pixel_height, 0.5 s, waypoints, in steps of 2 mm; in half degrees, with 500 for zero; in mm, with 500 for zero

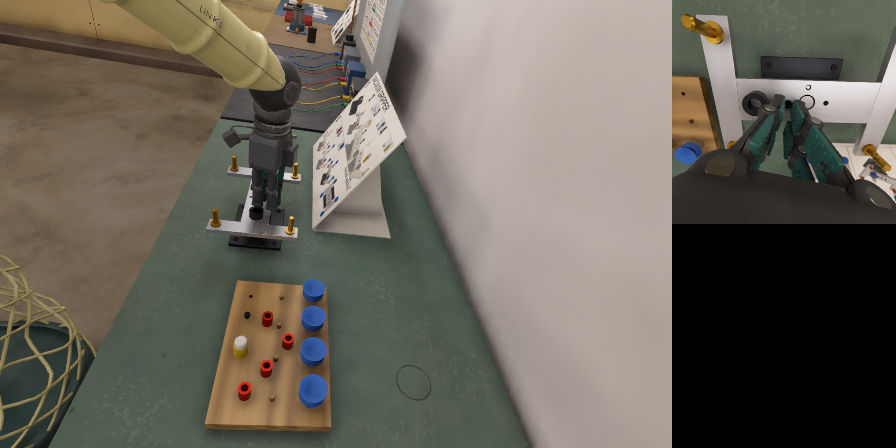R -68 433 592, -1 100 0, 22 0 98, 11. Camera 1390, 11 62 77, 99 -17 0

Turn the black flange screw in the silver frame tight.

R266196479500468500505
